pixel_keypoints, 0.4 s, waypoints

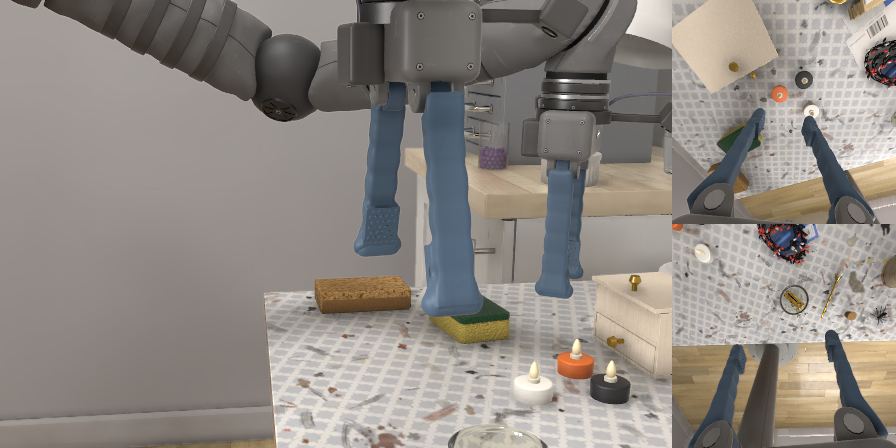R 48 26 494, 0 98 21, 25 21 -95, 124. L 226 48 766, -2 98 21, -42 18 -89, 59. Camera 321, 0 -98 -21

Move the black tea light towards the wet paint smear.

R576278500539521500616607500 L786482438761685445790651437
